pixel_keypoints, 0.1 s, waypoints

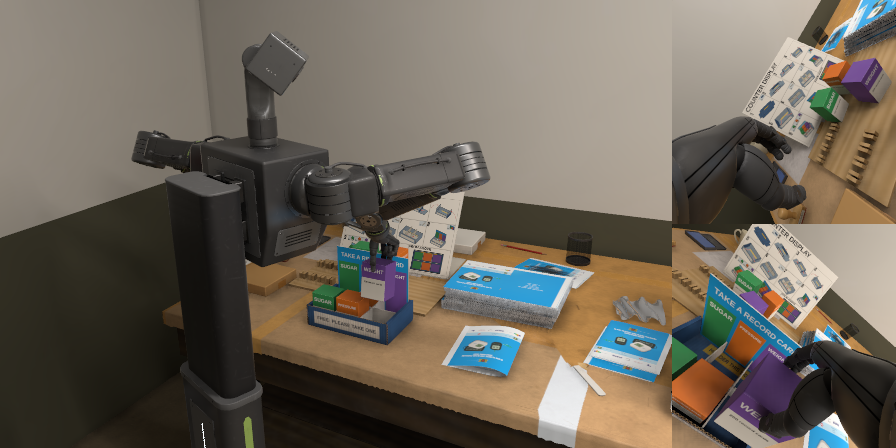R 117 108 1693, -6 95 31, 53 -23 81, 56, tips 12 7 105, 20 76 105, 5 76 105, -8 36 47, -18 35 43. L -167 -26 2019, 8 84 54, -81 37 -45, 40, tips 13 -13 104, 20 -65 106, 5 -66 105, -9 -34 55, -18 -33 50. Base. Camera 1672, -3 -94 -33

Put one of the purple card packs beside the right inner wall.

R546512506537580510547569503t502534492i499483499m499483497r500500500l501499501 L443438500439493499456481501t500500500m500500500r500500498l500500499 B500500500
